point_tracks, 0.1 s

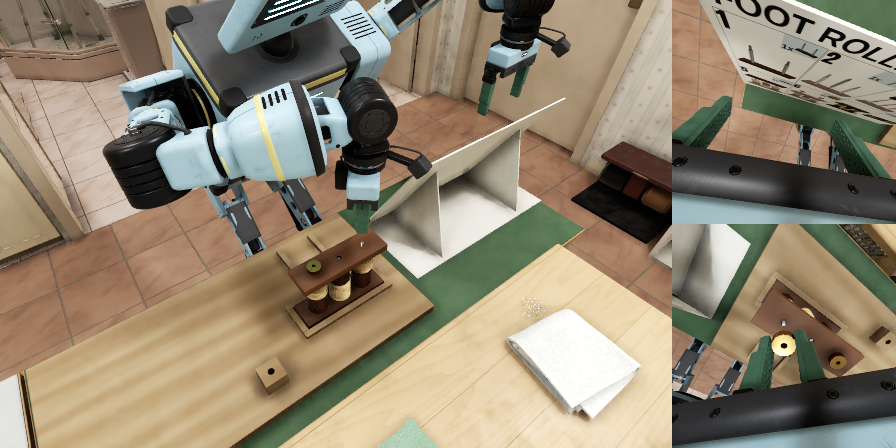R 46 -8 708, 2 71 71, -10 71 -70, 25. L 360 -273 901, 2 71 71, -77 46 -44, 110. Base. Camera 702, -2 -71 -71
0: (363.8, 162.1, 0.623)
1: (362.5, 209.7, 0.724)
2: (361.2, 227.8, 0.692)
10: (514.8, 42.9, 0.817)
11: (480.9, 108.6, 0.873)
12: (516.2, 89.1, 0.930)
base: (0.000, 0.000, 0.000)

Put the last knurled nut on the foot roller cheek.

0: (363.4, 176.7, 0.643)
1: (361.9, 225.6, 0.735)
2: (361.2, 234.2, 0.720)
